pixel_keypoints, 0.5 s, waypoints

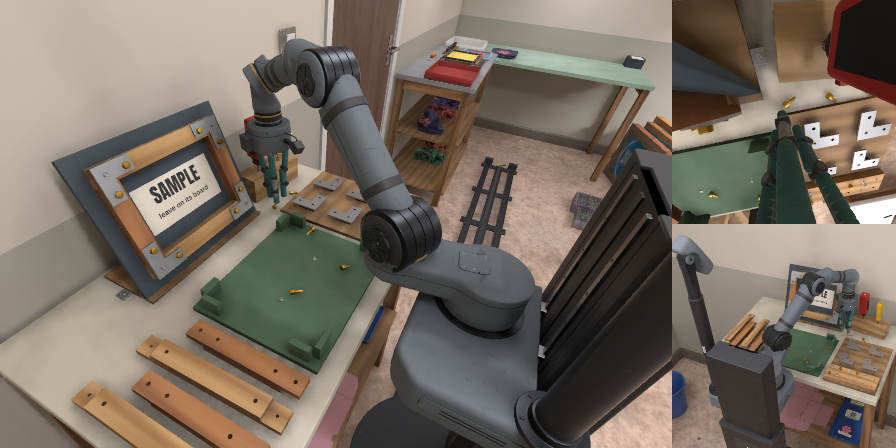R -159 -80 948, 0 80 60, -9 -59 80, 25. Base. Camera 582, 7 -78 -62

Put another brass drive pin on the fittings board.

R435402518436468520437454518 B500500500
